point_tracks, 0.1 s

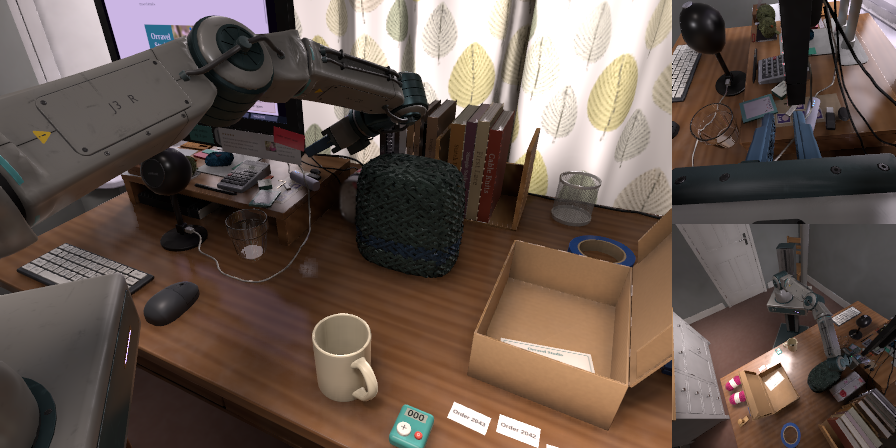R -42 -155 888, -72 27 64, 48 -47 74, 19. Camera 524, -4 -86 -52
0: (358.3, 122.7, 0.811)
1: (309.2, 150.6, 0.874)
2: (319.1, 144.1, 0.903)

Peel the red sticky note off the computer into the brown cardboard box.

0: (358.5, 123.1, 0.816)
1: (309.6, 150.8, 0.879)
2: (319.5, 144.3, 0.908)
